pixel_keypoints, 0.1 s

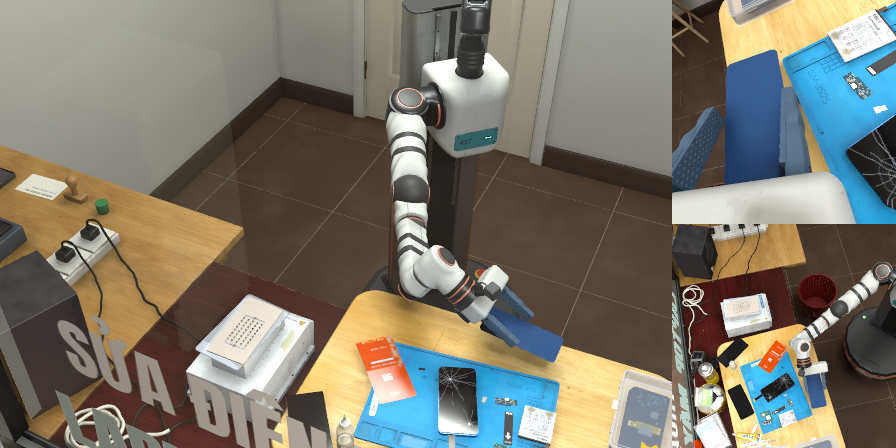R 346 225 1617, 73 69 4, -50 56 -66, 71. Camera 2098, -2 -77 -64

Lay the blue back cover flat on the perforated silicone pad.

R631597493683639492668681495
